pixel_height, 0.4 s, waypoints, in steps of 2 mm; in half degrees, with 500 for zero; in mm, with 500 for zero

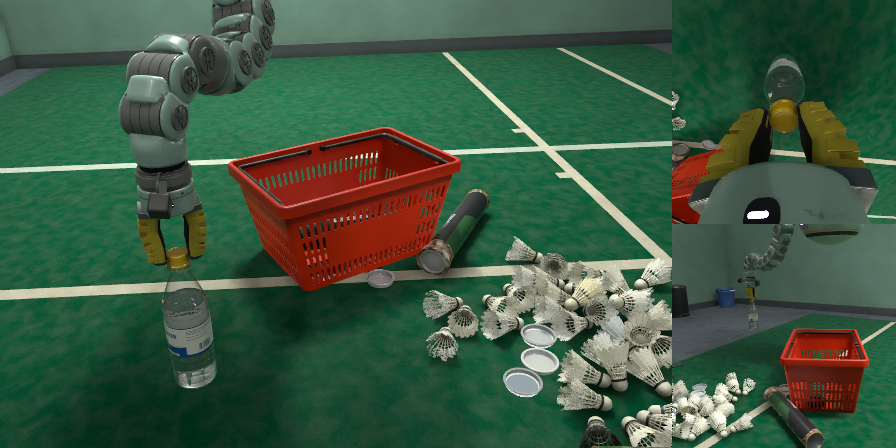R -228 384 674, -1 100 -1, -94 -2 -35, 24. Camera 783, -1 46 89, 100 3 0

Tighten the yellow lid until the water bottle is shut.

R169214226500500500483
